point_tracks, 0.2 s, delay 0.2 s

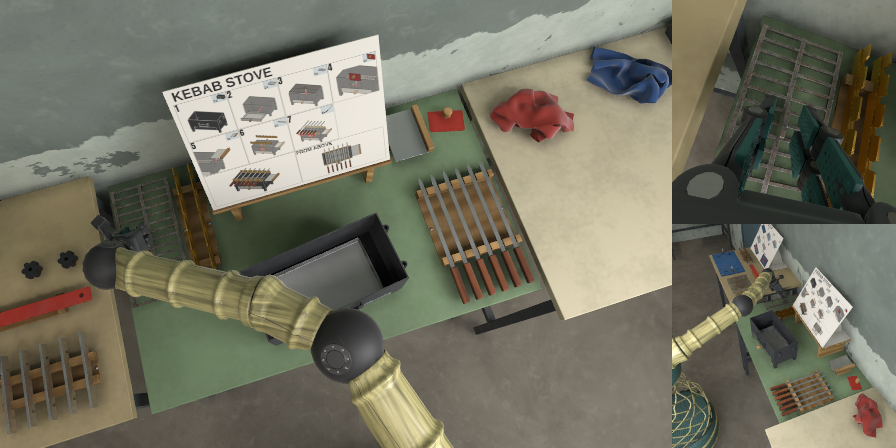R -461 29 1173, -15 -21 97, 95 -30 8, 26. Base. Camera 1221, 0 -29 -96
0: (122.1, 249.2, 1.058)
1: (125.6, 238.4, 1.172)
2: (145.1, 232.6, 1.175)
base: (0.000, 0.000, 0.000)

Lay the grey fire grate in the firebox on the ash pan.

0: (125.5, 247.9, 1.072)
1: (128.9, 237.7, 1.186)
2: (148.1, 232.1, 1.190)
